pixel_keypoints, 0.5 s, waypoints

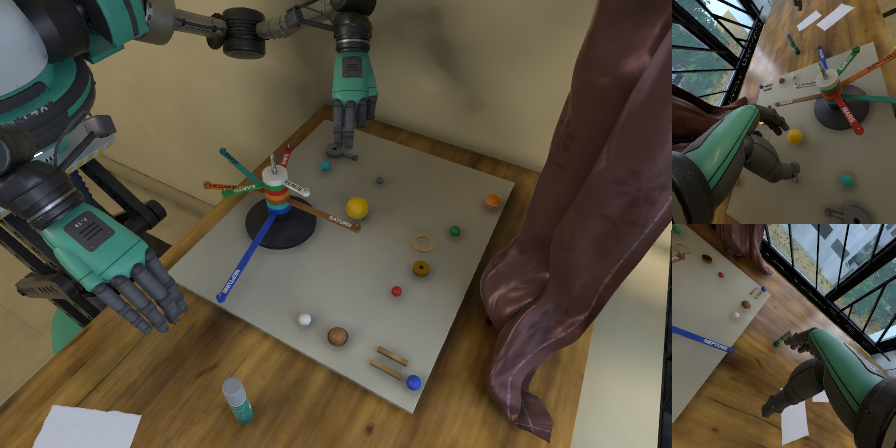R -248 84 560, 0 67 74, 86 37 -34, 96, tips 15 -12 123, 21 106 124, 4 106 125, -13 107 122, -28 104 102. L 14 -174 809, -1 67 74, -1 -74 67, 54, tips 15 -12 125, 23 -81 125, 7 -81 125, -10 -40 66, -22 -39 59. Base. Camera 641, 0 -68 -74

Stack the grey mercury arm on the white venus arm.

R273503500 L499282682498343658500371672t500500500i500500500m500500500r500500499l500499500 B500500500
